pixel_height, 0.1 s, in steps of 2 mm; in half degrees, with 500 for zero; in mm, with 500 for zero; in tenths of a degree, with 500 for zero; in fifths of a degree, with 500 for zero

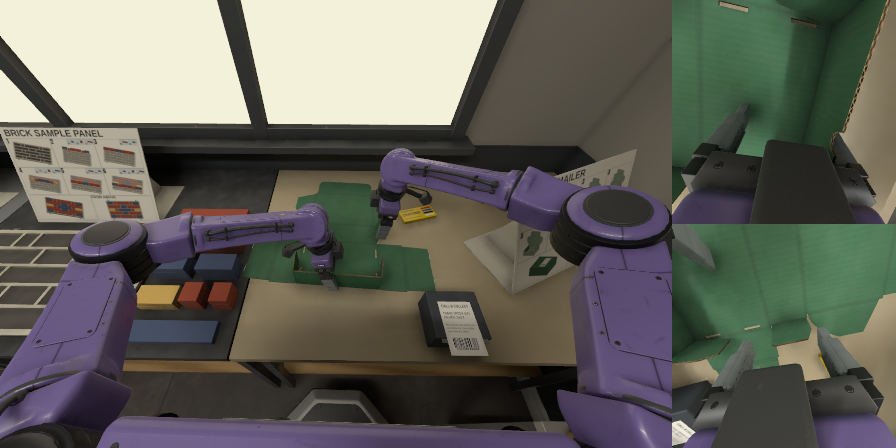R 134 538 468, -5 100 8, 9 -8 99, 91. L -4 608 343, 26 97 -3, -8 -1 -100, 94. Base. Head 2 50. Camera 1426, 0 76 65, 100 0 0

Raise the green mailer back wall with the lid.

R378227423503500494500 L334272404495501500501 B500500500 E500500
